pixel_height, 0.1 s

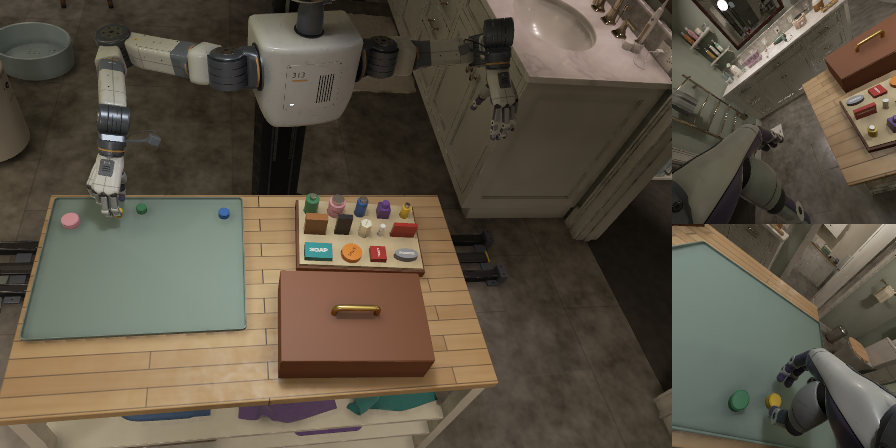R -400 1103 881, 0 100 0, -9 0 -100, 34, tips 15 22 124, 24 72 125, 7 71 126, -10 40 66, -21 39 59. L 532 854 1086, 0 100 0, -34 0 94, 96, tips 15 12 123, 21 -106 124, 4 -106 125, -13 -107 122, -28 -104 102. Base. Camera 1153, 12 77 62, 99 -15 0

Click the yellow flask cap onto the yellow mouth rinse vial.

R115203045500500500501t500500500i500500500m500500500r500500499l500500500 L484120299
